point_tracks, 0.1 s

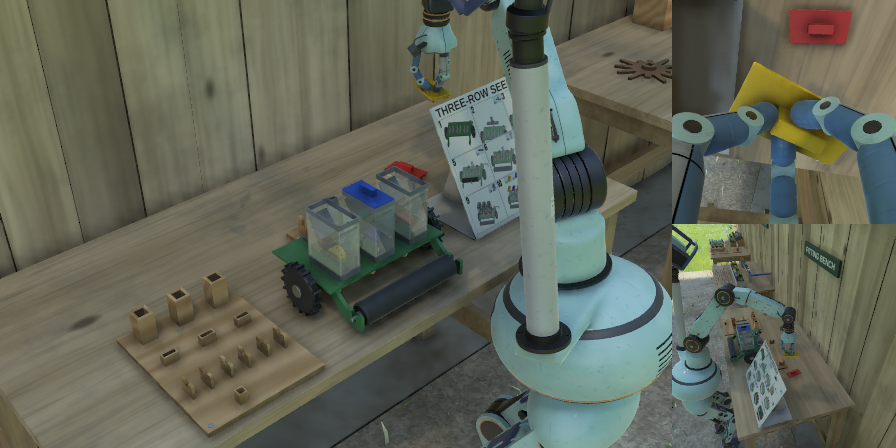R 225 -321 1979, 3 83 56, -39 -51 77, 12, tips 0 -13 145, 13 7 146, -12 7 146. Base. Camera 1054, -4 -84 -55
0: (434.7, 33.9, 1.912)
1: (436.3, 86.2, 1.967)
2: (429.8, 80.9, 1.991)
3: (0.000, -0.013, 0.145)
4: (0.013, 0.007, 0.146)
5: (-0.012, 0.007, 0.146)
base: (0.000, 0.000, 0.000)

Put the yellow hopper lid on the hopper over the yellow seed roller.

0: (427.6, 20.7, 1.851)
1: (428.4, 74.1, 1.910)
2: (423.9, 70.9, 1.926)
3: (0.000, -0.005, 0.141)
4: (0.001, 0.001, 0.139)
5: (0.000, 0.000, 0.139)
